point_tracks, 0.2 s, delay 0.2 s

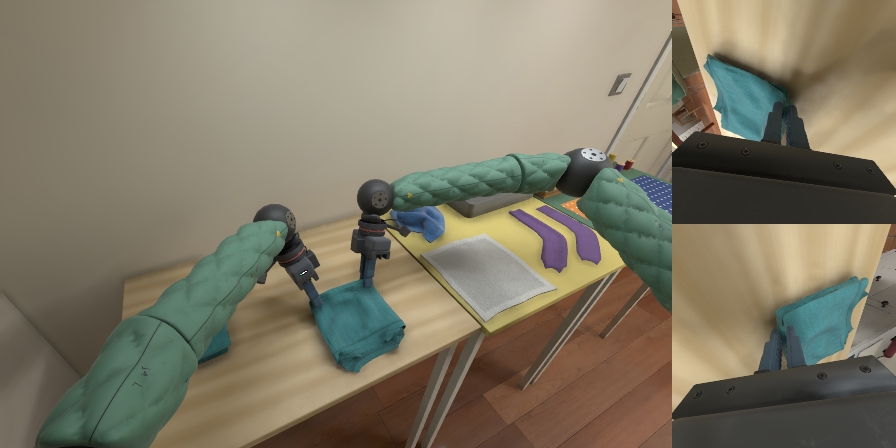R 74 142 785, -10 98 19, 40 21 -89, 9. L -47 177 736, 39 84 38, -40 -22 89, 8. Base. Camera 1464, 1 -80 -60
0: (370.3, 233.1, 0.762)
1: (361.9, 277.9, 0.798)
2: (367.5, 282.2, 0.772)
10: (292.1, 257.7, 0.690)
11: (312.6, 296.4, 0.748)
12: (316.8, 301.5, 0.723)
base: (0.000, 0.000, 0.000)

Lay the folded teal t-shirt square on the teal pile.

0: (373.8, 227.7, 0.738)
1: (364.1, 273.3, 0.777)
2: (370.0, 277.9, 0.752)
10: (292.9, 251.7, 0.667)
11: (313.5, 291.4, 0.727)
12: (317.4, 296.3, 0.705)
